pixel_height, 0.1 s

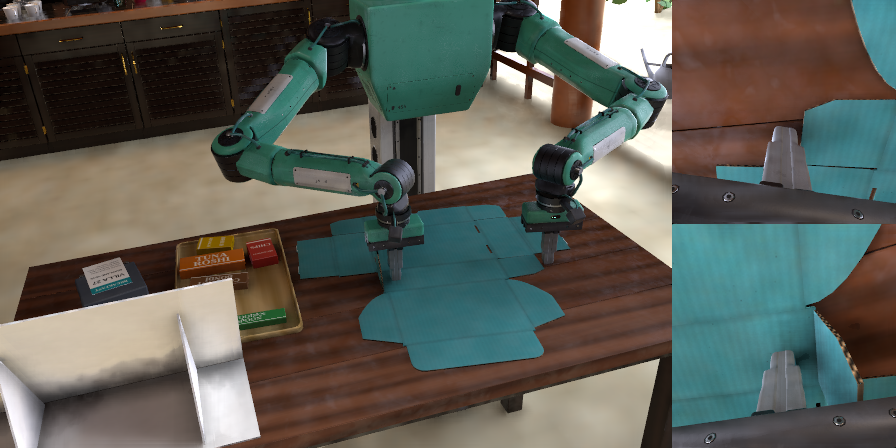R 72 733 1118, 1 100 -1, -99 0 -15, 0. L 391 733 1148, 0 100 0, -100 0 1, 0. Base. Camera 749, -3 48 88, 100 7 0

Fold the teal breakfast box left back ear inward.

R394273011500500500501 L543258009499500500501 B500500500
